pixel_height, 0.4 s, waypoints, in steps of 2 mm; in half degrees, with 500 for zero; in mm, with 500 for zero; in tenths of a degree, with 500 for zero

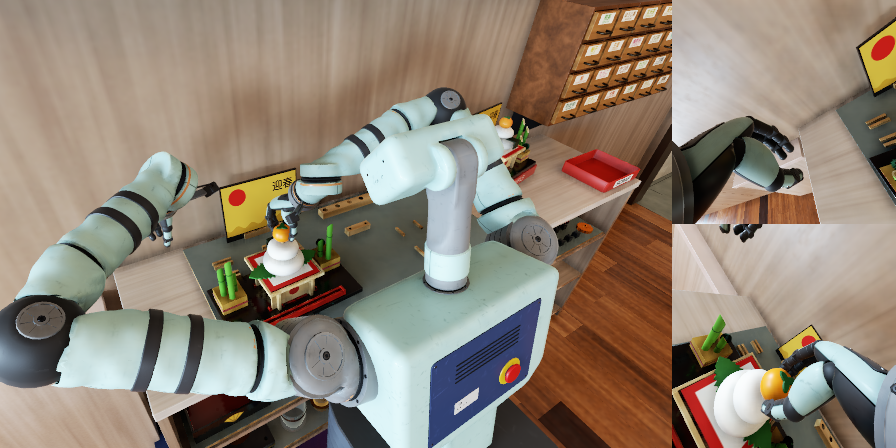R -89 579 697, 0 100 0, -76 0 65, 37, tips 12 13 104, 18 63 106, 4 62 105. L -314 530 606, 0 100 0, 80 0 -61, 22, tips 13 -22 105, 20 -57 105, 5 -57 105. Base. Camera 1584, 3 62 78, 100 -5 0

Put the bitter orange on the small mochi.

R282234498500501500485t500506499i500496499m500499500 L160237527500500500499t500500500i500500500m500500500 B500500500
